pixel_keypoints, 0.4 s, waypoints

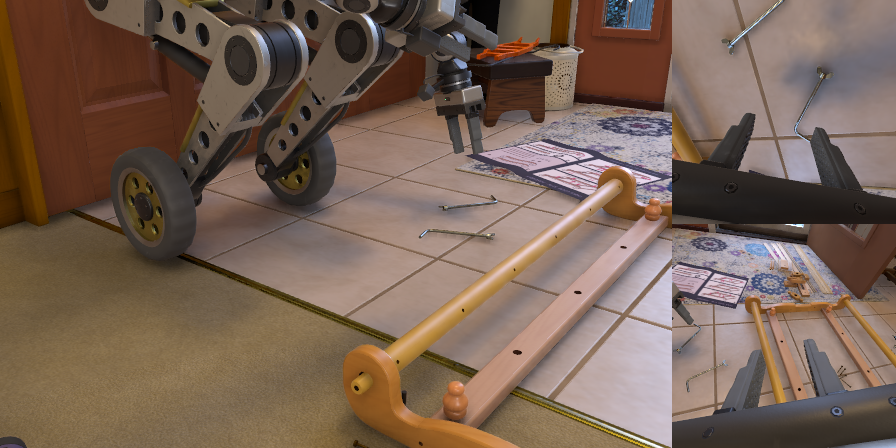R 198 -252 973, 81 25 53, 57 -12 -81, 42. L 271 -157 1410, 23 95 21, -38 -11 92, 60. Camera 535, -3 -93 -38

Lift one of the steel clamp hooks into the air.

R582198500628267498661246498 L614318504616393516633406517
